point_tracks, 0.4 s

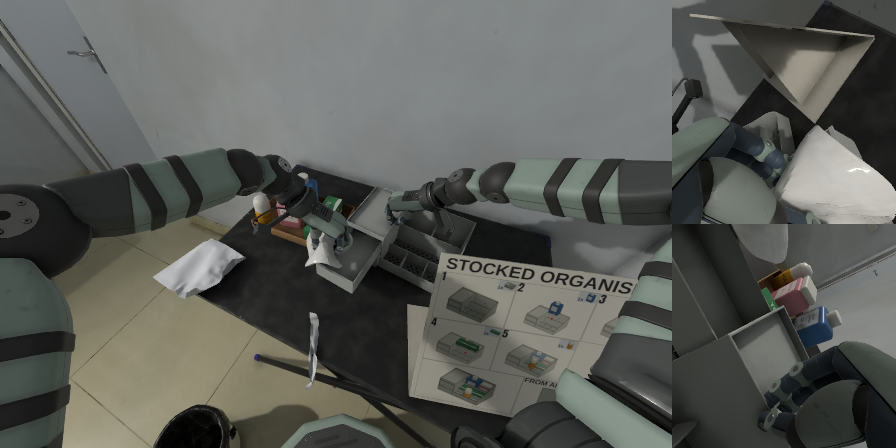R 152 -7 654, -2 52 85, -90 -37 21, 0, tips 12 34 104, 19 44 104, 5 42 104, -8 36 47. L -10 53 550, 6 65 76, -97 -15 21, 31, tips 13 -4 107, 17 -48 105, 4 -47 104, -11 -47 103. Base. Head -12 46. Camera 1329, 0 -69 -73
0: (406.2, 190.9, 0.552)
1: (397.7, 221.8, 0.652)
2: (390.3, 218.9, 0.656)
3: (0.012, 0.034, 0.104)
4: (0.019, 0.044, 0.104)
5: (0.005, 0.042, 0.104)
6: (-0.008, 0.036, 0.047)
10: (325.6, 209.1, 0.460)
11: (319.3, 245.7, 0.555)
12: (341.9, 249.6, 0.545)
13: (0.013, -0.004, 0.107)
14: (0.017, -0.048, 0.105)
15: (0.004, -0.047, 0.104)
16: (-0.011, -0.047, 0.103)
base: (0.000, 0.000, 0.000)
head: (-0.206, 0.809)

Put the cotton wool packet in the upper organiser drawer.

0: (406.0, 192.8, 0.556)
1: (398.0, 223.4, 0.655)
2: (390.6, 220.5, 0.660)
3: (0.015, 0.061, 0.089)
4: (0.018, 0.038, 0.102)
5: (0.004, 0.025, 0.091)
10: (350.1, 205.6, 0.468)
11: (344.1, 241.8, 0.564)
12: (358.8, 247.7, 0.551)
13: (0.013, -0.019, 0.107)
14: (0.017, -0.039, 0.101)
15: (0.004, -0.045, 0.102)
16: (-0.011, -0.045, 0.102)
head: (-0.203, 0.809)
